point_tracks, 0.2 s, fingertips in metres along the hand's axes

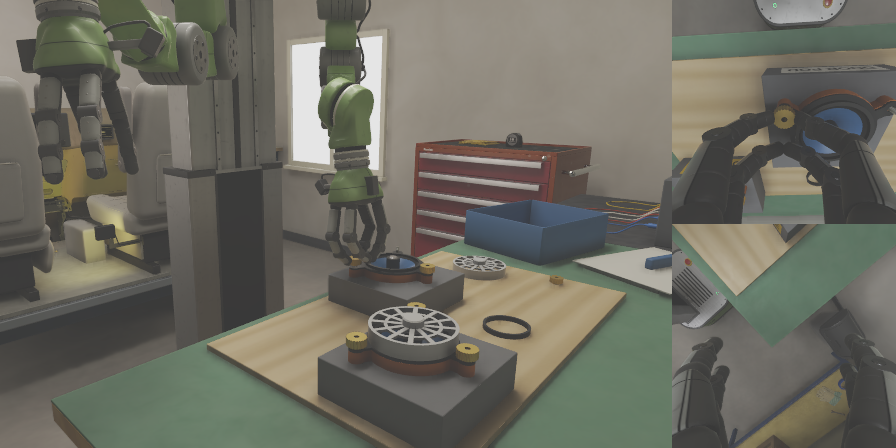R -257 -62 536, 12 98 15, 17 13 -98, 126, tips 18 -74 147, 18 74 147, -18 74 147, -18 -74 147. L 44 55 848, 11 99 11, 73 -16 67, 18, tips 18 17 146, 18 -17 146, -18 -6 143, -18 7 143. Base. Camera 351, 1 -97 -23
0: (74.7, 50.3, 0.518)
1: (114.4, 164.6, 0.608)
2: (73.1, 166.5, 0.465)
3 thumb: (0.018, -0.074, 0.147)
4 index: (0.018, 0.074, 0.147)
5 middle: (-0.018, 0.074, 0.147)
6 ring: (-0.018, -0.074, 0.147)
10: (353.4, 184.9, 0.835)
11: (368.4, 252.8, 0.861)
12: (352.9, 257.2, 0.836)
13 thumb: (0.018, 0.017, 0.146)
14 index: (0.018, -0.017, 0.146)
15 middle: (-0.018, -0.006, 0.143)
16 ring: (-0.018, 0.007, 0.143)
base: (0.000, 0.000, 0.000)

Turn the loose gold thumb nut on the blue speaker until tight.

0: (74.5, 50.5, 0.518)
1: (114.2, 164.7, 0.607)
2: (72.8, 166.7, 0.464)
10: (354.3, 185.2, 0.835)
11: (363.1, 255.6, 0.847)
12: (349.7, 256.5, 0.842)
13 thumb: (0.018, 0.005, 0.141)
14 index: (0.018, -0.002, 0.140)
15 middle: (-0.018, -0.003, 0.141)
16 ring: (-0.018, 0.003, 0.141)
